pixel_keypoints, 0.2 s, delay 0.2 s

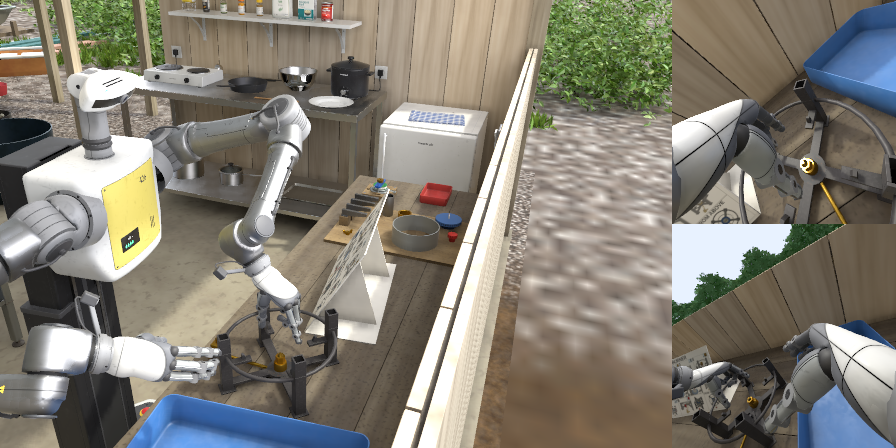R -278 231 1044, 37 10 92, 90 22 -39, 104, tips 9 -10 133, 25 112 135, 7 113 135, -11 113 131. L -131 245 1289, -3 89 45, -90 -22 38, 60, tips 10 0 136, 21 -105 137, 6 -49 102, -11 -44 71. Base. Camera 933, 3 -89 -45

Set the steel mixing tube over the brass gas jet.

R307693500326668500378698500t500500500i500500500r500500500 L442591500426648502460665499t499510498i495493497m501502479r500500500 B500500500
